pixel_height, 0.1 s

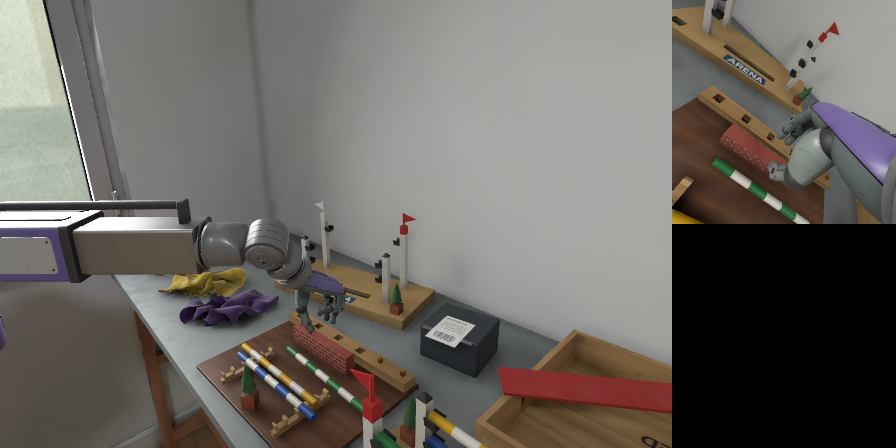R -50 420 689, 0 100 0, 74 0 68, 35, tips 15 23 122, 23 72 123, 6 72 123, -9 31 78, -18 32 70. Base. Camera 512, -1 30 95, 100 4 0

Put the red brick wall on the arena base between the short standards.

R320323085500500500501t500500500i500500500m500500500r500500499l500500500 B500500500
